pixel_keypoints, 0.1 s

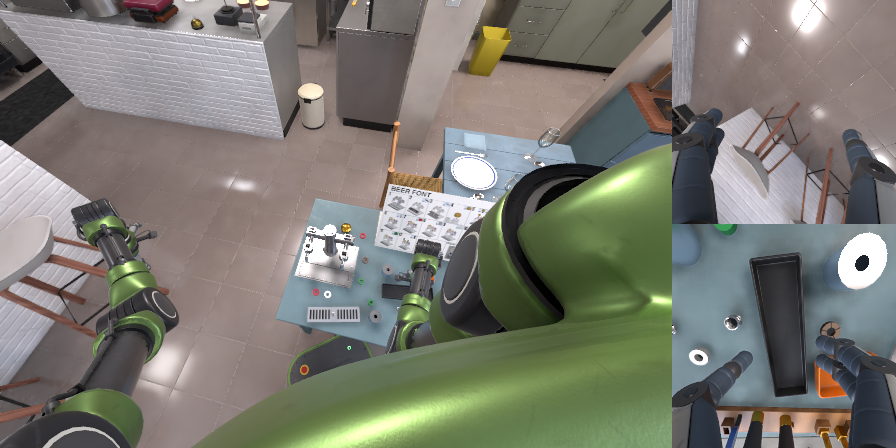R 292 258 974, 1 48 88, 11 -87 47, 69, tips 0 -44 145, 12 43 147, -12 43 147. L -667 77 849, -33 14 93, 32 95 -3, 126, tips 0 75 145, 12 -74 147, -12 -74 147. Base. Head -23 60. Camera 1819, 0 -50 -87

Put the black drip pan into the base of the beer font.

R581587518573618515572580519t500500500i500500500m500500500 L289529500 B500500500
